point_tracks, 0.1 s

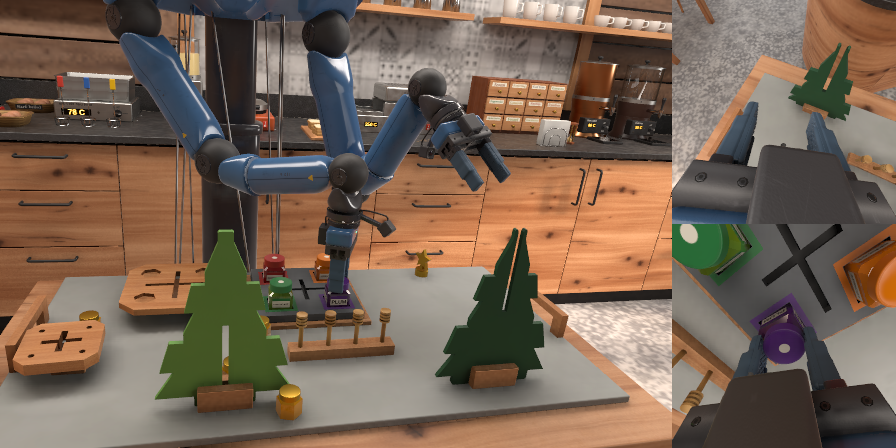R 5 114 1028, -8 94 34, 19 -32 93, 43. L 277 -84 922, 44 83 -36, -86 27 -43, 56. Base. Camera 541, 8 -94 -34
0: (342.6, 224.0, 0.987)
1: (334.5, 286.4, 0.998)
2: (340.3, 273.1, 1.057)
10: (453.4, 126.6, 0.965)
11: (472.1, 181.8, 0.906)
12: (502.9, 172.1, 0.938)
base: (0.000, 0.000, 0.000)

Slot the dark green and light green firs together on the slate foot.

0: (342.5, 223.7, 0.986)
1: (333.8, 287.6, 0.992)
2: (340.8, 271.5, 1.063)
10: (453.5, 126.8, 0.965)
11: (475.6, 181.0, 0.909)
12: (499.9, 173.3, 0.935)
